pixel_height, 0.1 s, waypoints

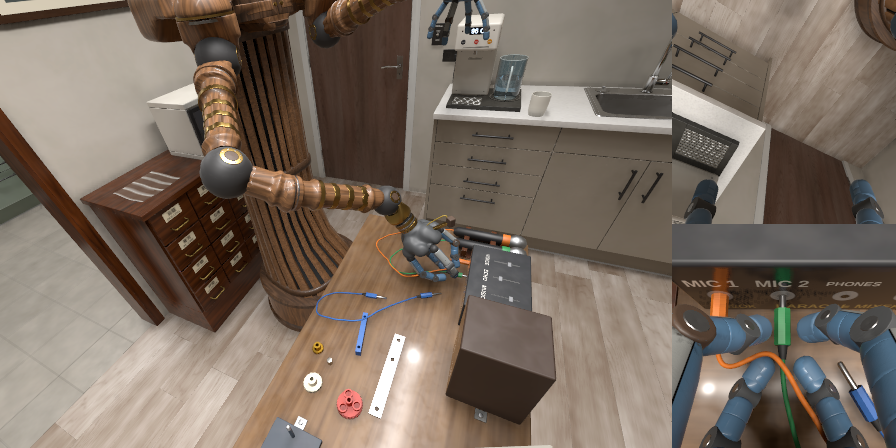R 262 702 608, 61 74 -28, -77 47 -42, 33, tips 0 -27 179, 28 0 179, 0 25 179, -24 0 178. L 449 226 1378, 0 100 0, -63 0 -78, 195, tips 0 110 179, 110 0 179, 0 -110 179, -110 0 179. Base. Camera 754, -6 63 77, 100 10 0

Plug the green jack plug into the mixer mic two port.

R447269053500499501494i500500500m500494500r506500500 L456034527 B500500500
